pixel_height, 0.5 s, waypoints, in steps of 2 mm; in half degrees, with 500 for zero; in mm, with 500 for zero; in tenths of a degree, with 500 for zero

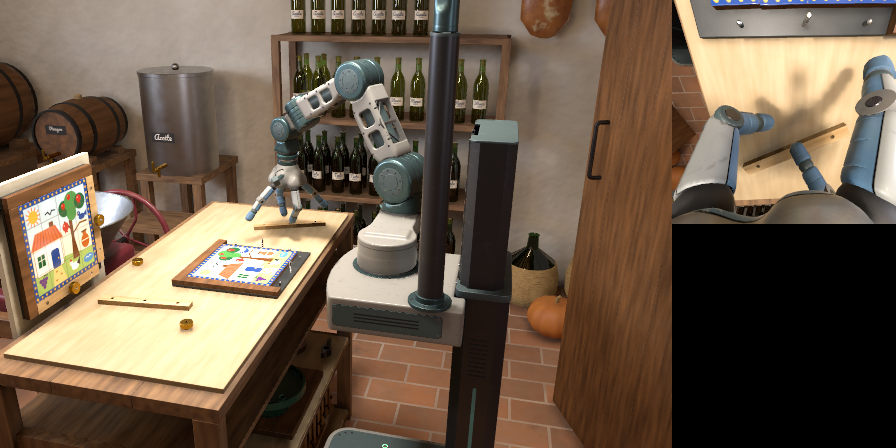R -143 612 1715, -2 100 3, -49 -4 87, 36, tips 0 -31 156, 121 0 141, 0 25 154, -122 0 140. Base. Camera 1510, 0 35 94, 100 0 0

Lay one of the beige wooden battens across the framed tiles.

R288208445496538497512t500497502i503500498m500509503r498500498 B500500500
